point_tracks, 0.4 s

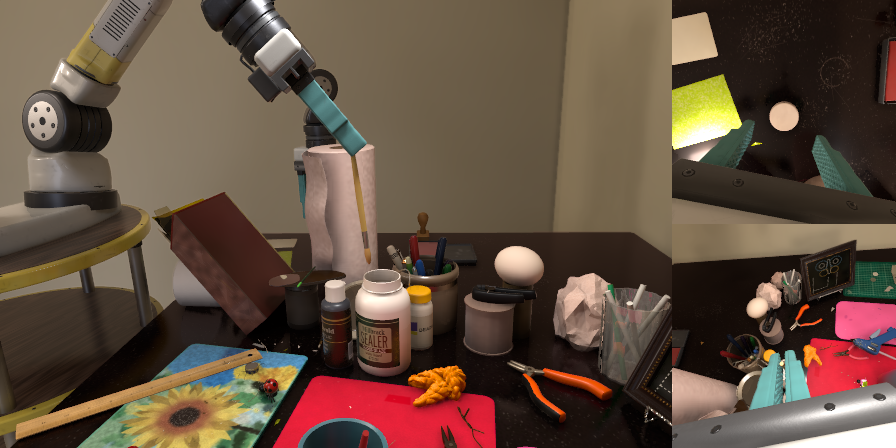R 20 -99 589, 66 72 22, 6 24 -97, 6. L -23 -22 1045, 5 96 27, 89 8 -44, 76. Camera 376, -5 -96 -27
0: (284.5, 62.9, 0.563)
1: (350.4, 140.5, 0.602)
2: (352.5, 142.1, 0.576)
10: (320.9, 157.3, 1.012)
11: (344.3, 214.3, 1.023)
12: (304.8, 211.3, 1.066)

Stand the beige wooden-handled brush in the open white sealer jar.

0: (287.4, 60.6, 0.567)
1: (352.7, 137.6, 0.605)
2: (354.3, 139.2, 0.586)
10: (321.1, 157.2, 1.012)
11: (344.4, 214.3, 1.023)
12: (304.9, 211.2, 1.066)
